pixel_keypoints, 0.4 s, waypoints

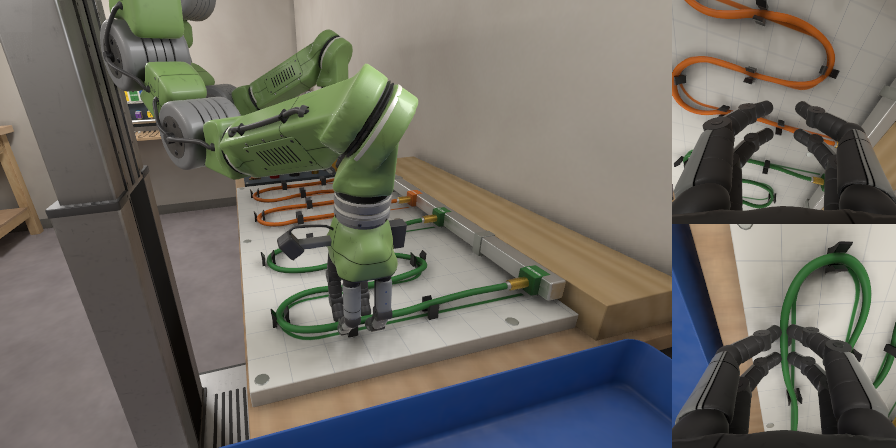R 25 119 463, -2 86 52, -27 -50 82, 5, tips 18 -10 147, 18 11 148, -18 11 148, -18 -11 148. L -1 -144 892, 4 91 40, 86 -23 46, 24, tips 19 20 147, 18 -20 146, -18 -20 147, -18 20 147. Base. Camera 299, -3 -92 -40

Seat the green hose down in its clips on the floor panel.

R524506517517625531512609520t500520490i500470484m500470484r500528484 L497337500505410498492414502t500501500i500500500m500500500r500500500 B500500500
